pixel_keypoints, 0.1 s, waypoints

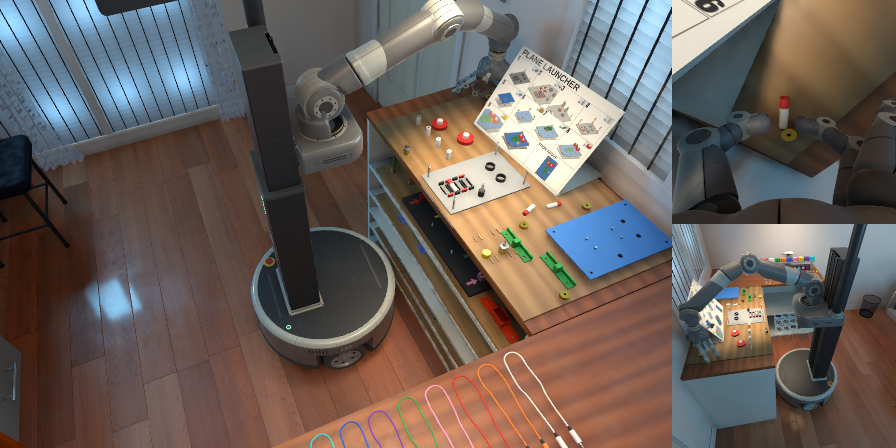R 565 -464 1842, 6 65 76, -82 -40 41, 30, tips 0 -29 158, 30 123 158, 0 24 160, -30 124 157. Base. Camera 1955, -5 -65 -76

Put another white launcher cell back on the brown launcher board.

R655271500655315501644311499t500501500i500500500m500495498r500499501 B500500500
